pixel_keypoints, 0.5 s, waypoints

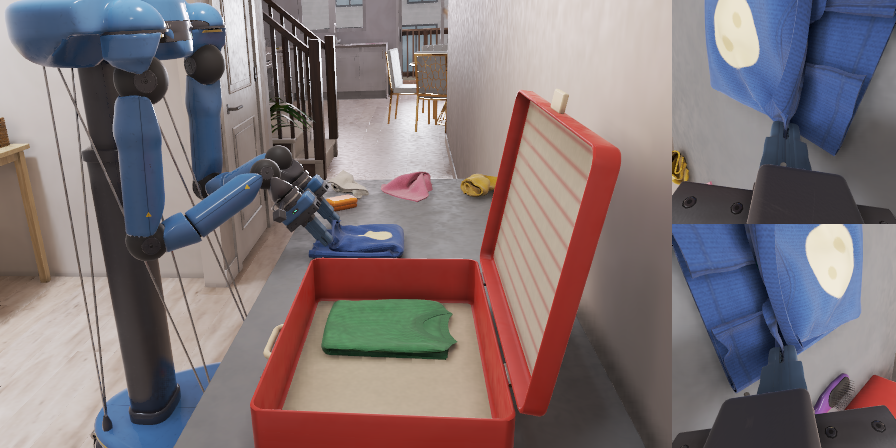R -25 38 1525, 67 72 17, 73 -61 -30, 3. L -6 -14 1675, 67 72 16, -73 61 30, 4. Base. Camera 574, -4 -95 -32

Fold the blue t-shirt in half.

R455474503486527502490521503 L465448502493497500497491502 B501500500
